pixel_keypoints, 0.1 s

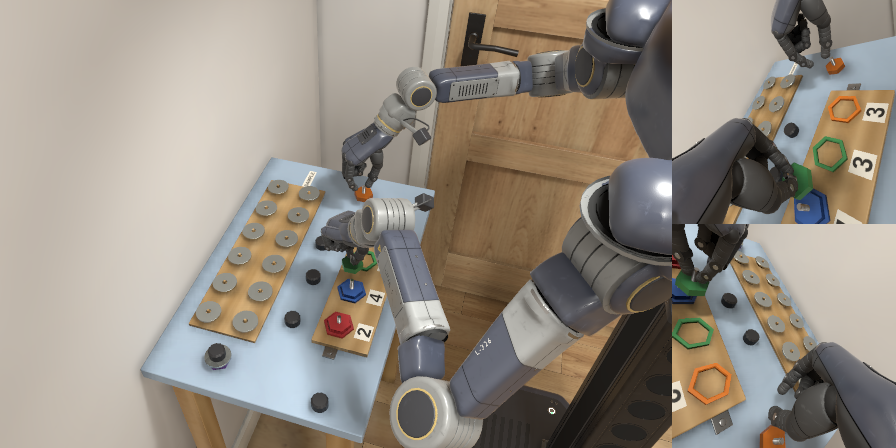R 55 -86 1268, 0 70 72, -95 23 -22, 6, tips 15 31 125, 15 62 125, 7 43 74, -10 40 66, -21 39 59. L 30 60 1126, -1 69 72, 54 61 -58, 0, tips 15 -36 124, 17 -54 125, 7 -45 63, -10 -42 56, -22 -41 51. Base. Camera 935, 0 -70 -72

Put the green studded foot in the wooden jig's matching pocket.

R527367533532429531519434530t500500500i500500500m500500500r500500500l500500500 L525471535526541532520528534t502491497i501510497m500500500r500500500l500500500 B500500500
